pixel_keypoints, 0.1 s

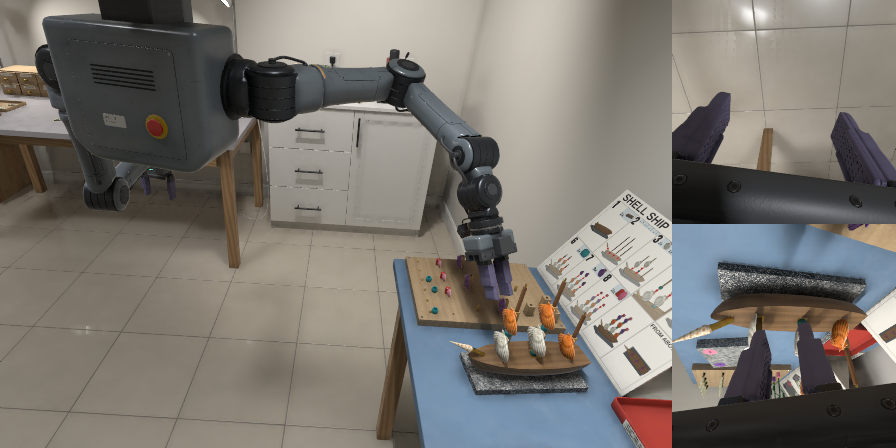R 335 139 833, 19 98 0, 90 -17 41, 27. L -663 -115 1525, -6 86 51, -97 -18 18, 94. Base. Camera 1430, 6 -86 -51

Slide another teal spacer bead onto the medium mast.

R631517516636604524650593529 L319409500
